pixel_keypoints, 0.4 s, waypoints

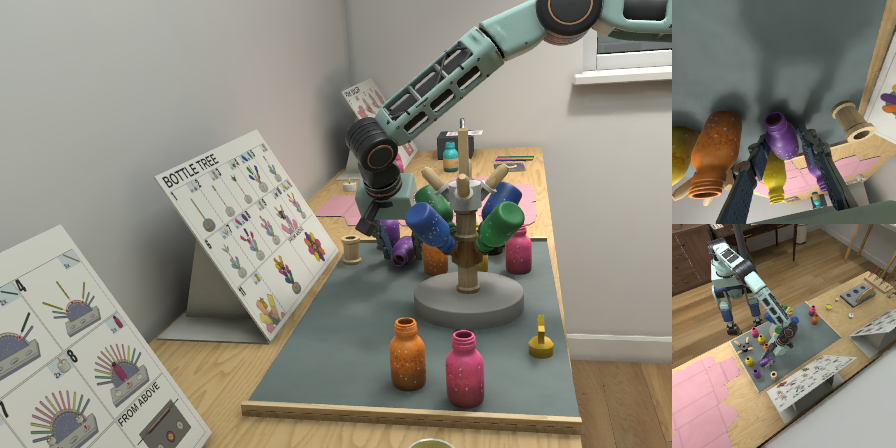R 126 46 1301, 25 61 75, -95 -1 32, 49. Base. Camera 458, -8 -96 -28

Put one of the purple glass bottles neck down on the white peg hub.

R556457515585533500547532502 B500500500
